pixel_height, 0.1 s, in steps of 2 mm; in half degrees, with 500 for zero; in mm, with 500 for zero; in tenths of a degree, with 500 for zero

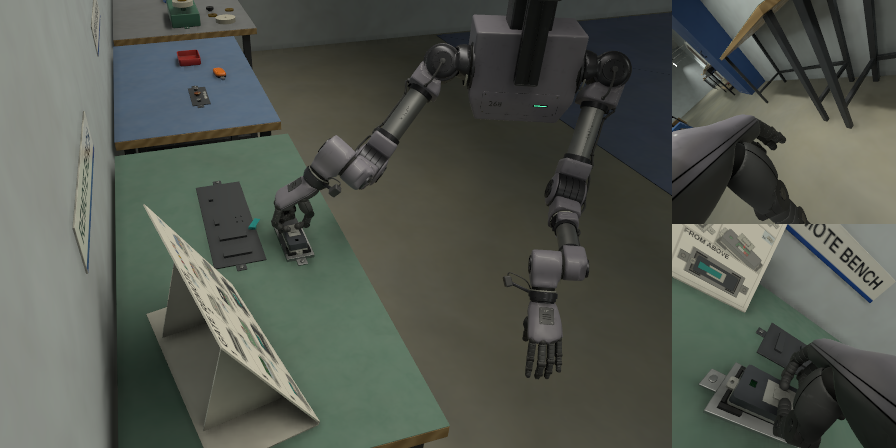R -106 839 1189, -3 100 -1, -99 -3 -15, 3, tips 14 32 107, 22 56 109, 5 45 63, -12 43 56, -28 40 51. L 472 1077 1007, 0 100 0, 11 0 99, 96, tips 15 12 123, 26 -105 124, 5 -106 125, -16 -106 122, -40 -102 103. Base. Camera 1673, 0 57 82, 100 0 0

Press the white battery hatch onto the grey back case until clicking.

R292234409502500499497t504519493i499485491m500500500r500500500l500499501 L529353298500500500500 B500500500
